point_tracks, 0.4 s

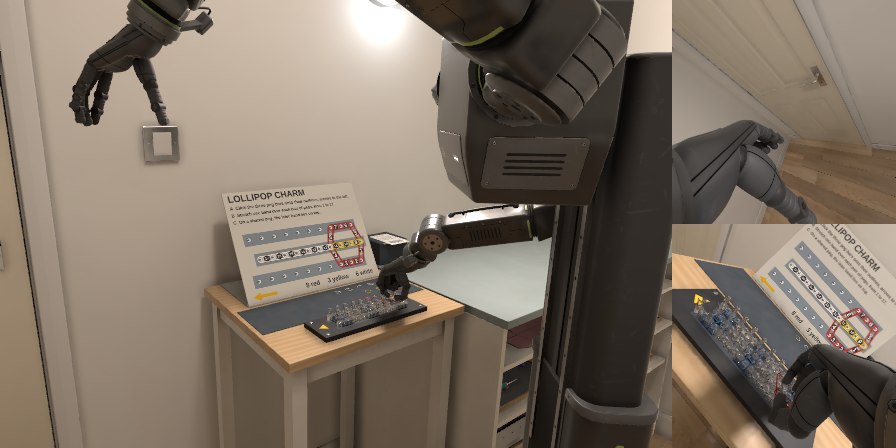R 135 179 1089, 0 97 23, -70 -16 69, 6, tips 15 26 90, 15 54 92, 5 36 61, -8 34 54, -18 33 48. L -282 -143 618, -1 97 23, 100 3 -7, 81, tips 13 10 103, 18 -89 104, 3 -89 105, -11 -90 102, -24 -88 86. Base. Camera 466, 1 -97 -23
0: (393.4, 249.8, 1.062)
1: (396.2, 299.9, 1.080)
2: (387.5, 296.8, 1.098)
3: (0.015, 0.026, 0.090)
4: (0.015, 0.054, 0.092)
5: (0.005, 0.036, 0.061)
6: (-0.008, 0.034, 0.054)
7: (-0.018, 0.033, 0.048)
10: (117.1, 21.1, 0.591)
11: (162.1, 117.1, 0.615)
12: (90.2, 116.4, 0.622)
13: (0.013, 0.010, 0.103)
14: (0.018, -0.089, 0.104)
15: (0.003, -0.089, 0.105)
16: (-0.011, -0.090, 0.102)
17: (-0.024, -0.088, 0.086)
base: (0.000, 0.000, 0.000)

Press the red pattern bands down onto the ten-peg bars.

0: (393.1, 244.5, 1.055)
1: (395.8, 295.0, 1.073)
2: (387.2, 292.1, 1.091)
4: (0.014, 0.053, 0.092)
5: (0.005, 0.036, 0.062)
6: (-0.008, 0.034, 0.055)
7: (-0.017, 0.033, 0.049)
10: (117.5, 20.9, 0.591)
11: (162.4, 116.9, 0.615)
12: (90.6, 116.2, 0.622)
